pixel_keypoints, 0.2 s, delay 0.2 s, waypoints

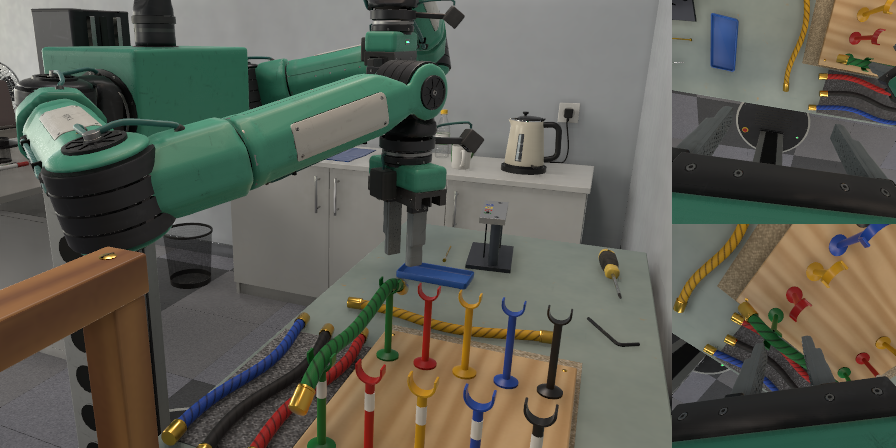R 89 35 790, 0 96 30, 47 26 -85, 40. L 84 -174 933, -1 95 30, -41 27 -87, 110. Camera 448, 1 -95 -30

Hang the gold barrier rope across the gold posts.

R597399601590511597597531595 L555213501538340500565327500
